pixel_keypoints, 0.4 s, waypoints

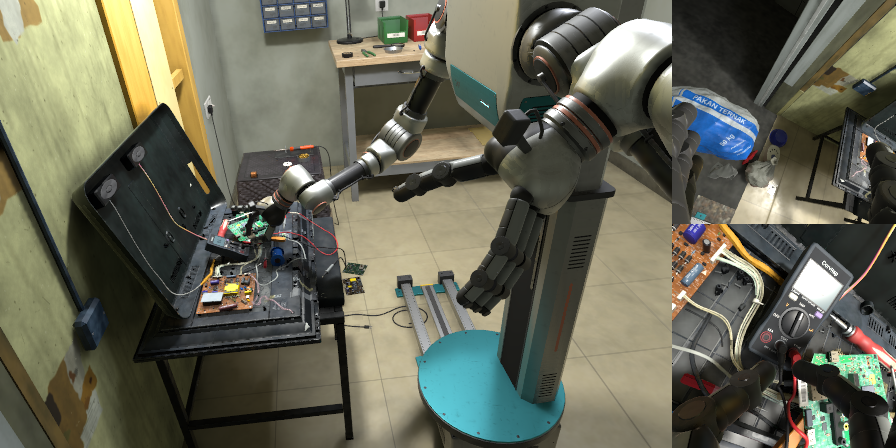R -251 34 1403, -62 65 43, -52 -76 40, 12, tips 0 -16 145, 23 101 130, 0 14 146, -23 102 129. L 108 15 482, -70 64 31, -38 -71 59, 126, tips 0 76 145, 23 -74 147, 0 -74 147, -23 -74 147. Base. Camera 855, -7 -86 -51

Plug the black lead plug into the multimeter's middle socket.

R445467494425515493419499496t500500500i500502498m500499500r500501499 L700403500 B500500500
